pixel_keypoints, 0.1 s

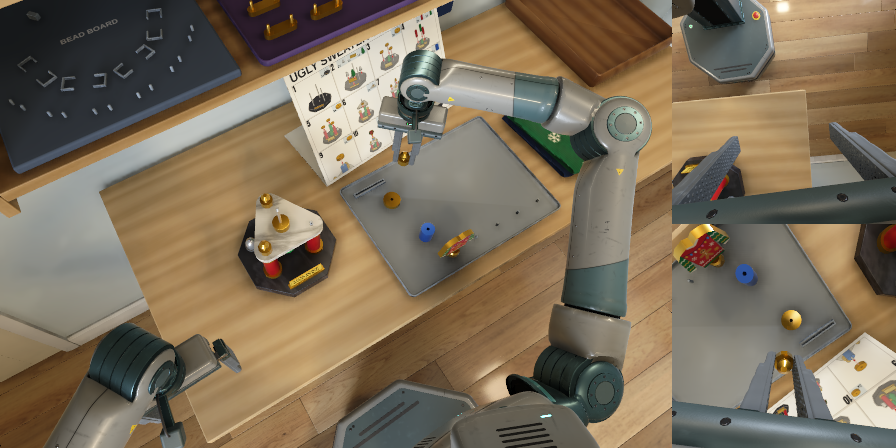R 153 -151 1086, 2 42 91, -97 -21 12, 25. L -224 265 776, 1 42 91, -84 50 -23, 128. Base. Camera 1054, -1 -42 -91

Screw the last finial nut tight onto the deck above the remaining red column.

R551369466551417471542416467 L337729500318785500401705500 B500500500
